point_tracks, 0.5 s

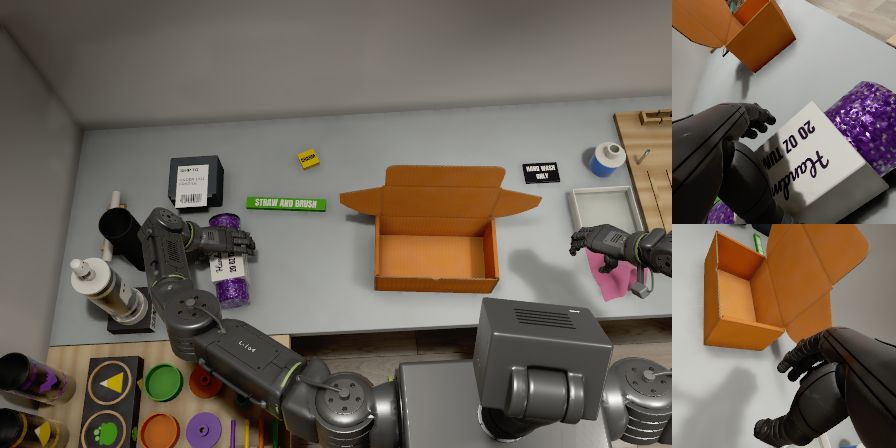R 502 71 1178, 5 42 91, -74 -60 31, 48, tips 12 9 105, 18 70 106, 3 70 105, -11 71 102, -23 72 92. L -254 78 1373, 5 42 91, -98 19 -3, 81, tips 13 24 95, 18 -103 96, 4 -103 97, -10 -104 94, -24 -99 77. Base. Camera 2113, -5 -42 -91
0: (610.8, 234.6, 1.069)
1: (603.2, 269.4, 1.167)
2: (573.3, 248.3, 1.189)
3: (0.012, 0.009, 0.105)
4: (0.018, 0.070, 0.106)
5: (0.003, 0.070, 0.105)
6: (-0.011, 0.071, 0.102)
7: (-0.023, 0.072, 0.092)
10: (212.7, 235.7, 1.265)
11: (203.6, 260.7, 1.372)
12: (246.5, 252.5, 1.375)
13: (0.013, 0.024, 0.095)
14: (0.018, -0.103, 0.096)
15: (0.004, -0.103, 0.097)
16: (-0.010, -0.104, 0.094)
17: (-0.024, -0.099, 0.077)
base: (0.000, 0.000, 0.000)

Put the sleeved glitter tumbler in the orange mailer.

0: (610.7, 234.7, 1.069)
1: (603.0, 269.5, 1.167)
2: (573.2, 248.4, 1.188)
10: (213.1, 236.1, 1.267)
11: (203.9, 260.8, 1.374)
12: (246.8, 252.7, 1.377)
15: (0.004, -0.104, 0.097)
17: (-0.024, -0.100, 0.076)
